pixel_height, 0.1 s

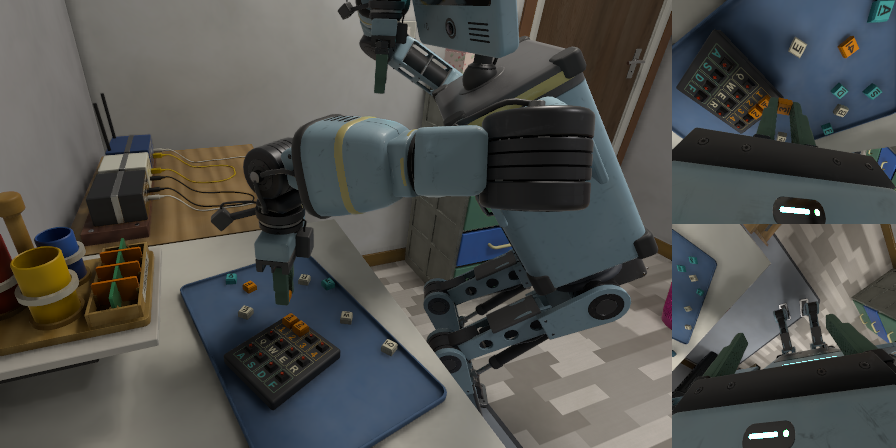R 99 142 891, 0 100 0, 14 0 99, 110. L -72 402 505, 0 100 -1, 14 1 99, 19. Base. Camera 467, 1 48 88, 100 -2 0

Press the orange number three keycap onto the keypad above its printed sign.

R380081325 L287294066500454500494 B500500500
